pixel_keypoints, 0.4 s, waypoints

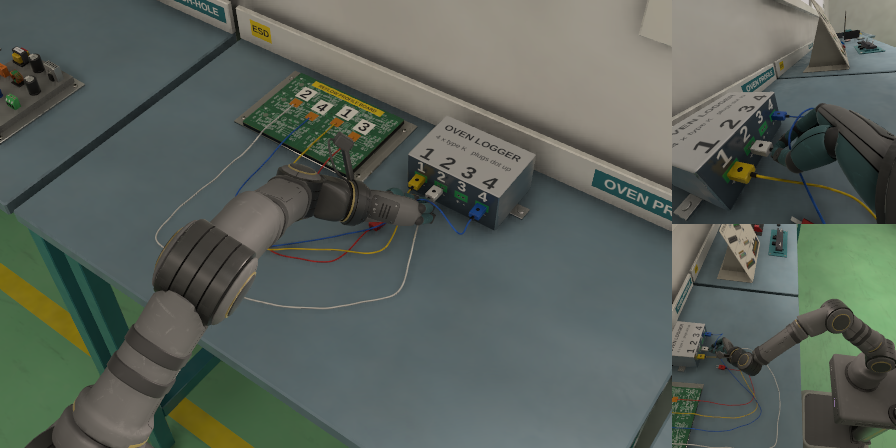R 132 -32 1256, 53 -12 84, 79 43 -44, 0, tips 13 37 102, 14 44 103, 5 37 60. Base. Camera 965, -5 -66 -75

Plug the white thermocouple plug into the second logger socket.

R554468506585452506596461506t502514494i502485492m500500495 B500500500
